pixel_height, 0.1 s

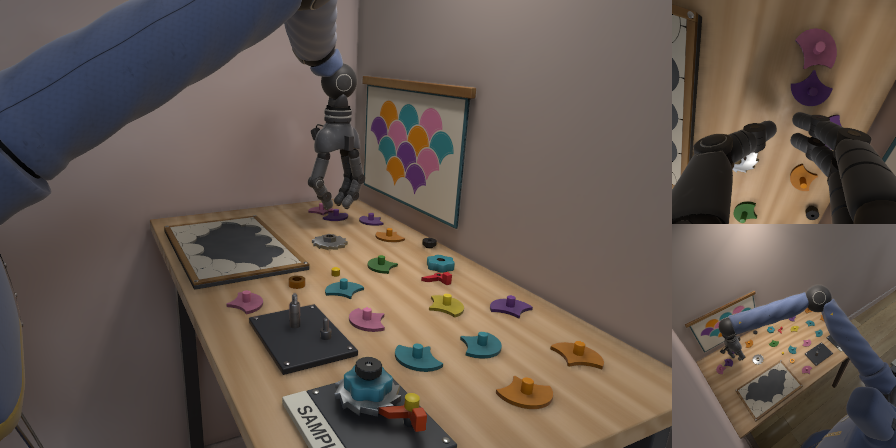R 5 330 1168, -1 100 1, 79 0 62, 19, tips 0 -21 176, 15 20 178, -15 20 178. Base. Camera 395, 1 32 95, 100 -2 0

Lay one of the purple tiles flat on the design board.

R336196065499506500500t500500499i500500500m500500500 B500500500
